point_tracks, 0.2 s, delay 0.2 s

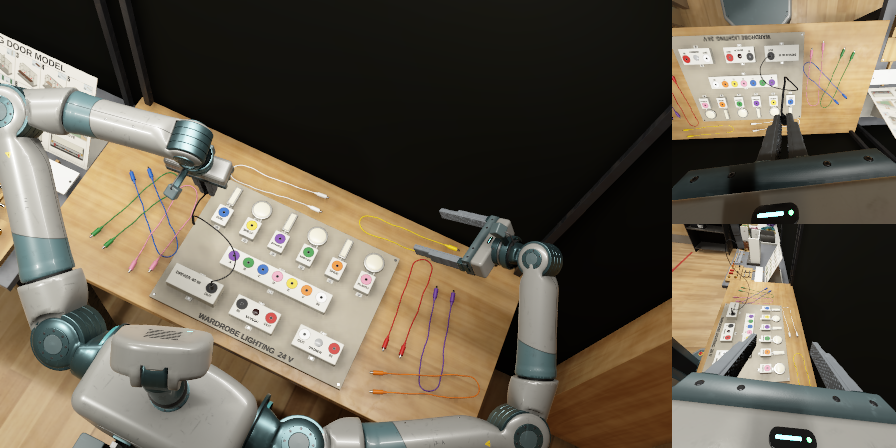R 216 18 1528, -72 -21 66, 57 -72 40, 100. L -280 -79 1512, -5 27 96, -94 -33 4, 10. Base. Camera 1751, 11 -42 -90
0: (478.8, 243.3, 1.449)
1: (418.1, 250.8, 1.504)
2: (445.9, 211.7, 1.552)
10: (199.7, 168.1, 1.396)
11: (200.9, 184.8, 1.512)
12: (213.8, 189.3, 1.511)
base: (0.000, 0.000, 0.000)

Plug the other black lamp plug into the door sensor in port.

0: (478.8, 243.3, 1.449)
1: (418.2, 250.8, 1.504)
2: (445.9, 211.7, 1.552)
10: (202.5, 212.4, 1.359)
11: (200.7, 242.8, 1.459)
12: (210.2, 243.5, 1.461)
